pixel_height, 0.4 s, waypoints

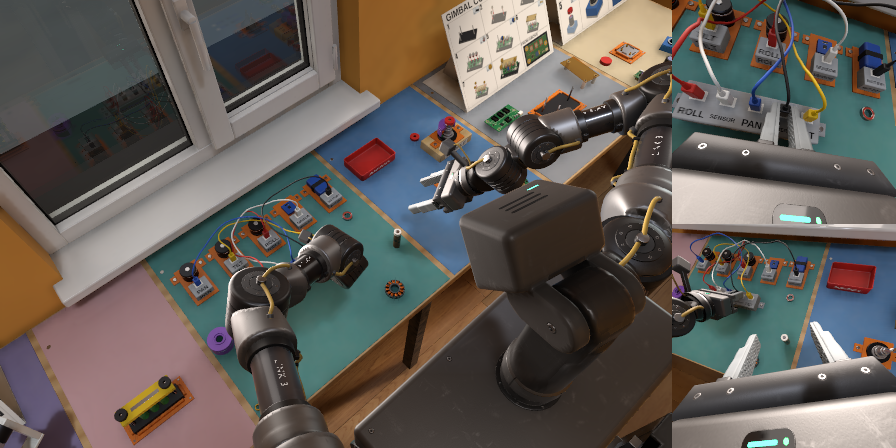R 142 917 692, -65 71 28, 40 0 92, 70. L -124 1081 641, -46 69 55, 76 -1 65, 13. Base. Camera 1130, -4 83 56, 100 5 0

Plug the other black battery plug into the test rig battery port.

R420194212500500500500 L307254050499501498487 B500500500
